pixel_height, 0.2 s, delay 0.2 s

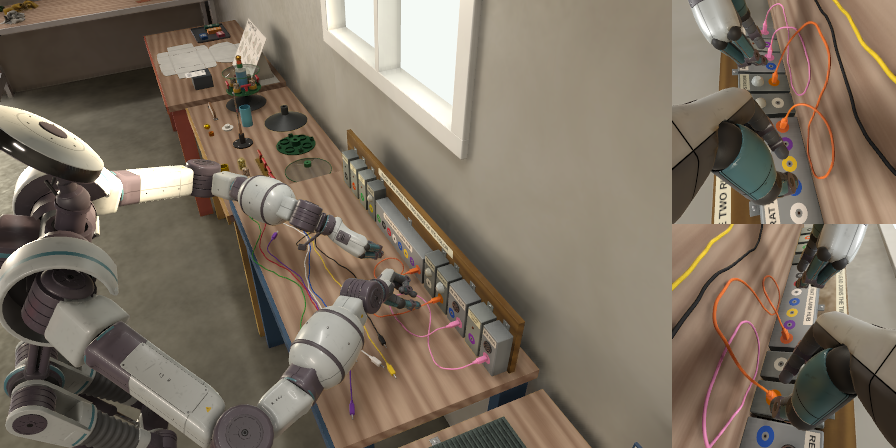R 144 1108 1085, 76 64 9, -10 -3 99, 9, tips 22 37 153, 23 79 155, 9 54 92. L 48 1114 1311, 62 62 48, -63 4 78, 9, tips 21 -37 153, 23 -80 155, 9 -53 91. Base. Camera 1194, -4 61 79, 100 7 0

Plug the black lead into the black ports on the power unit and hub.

R407300087500526500501t499499501i500500501m500500500 L358236079500465500501t500499499i500500500m500499503 B500500500
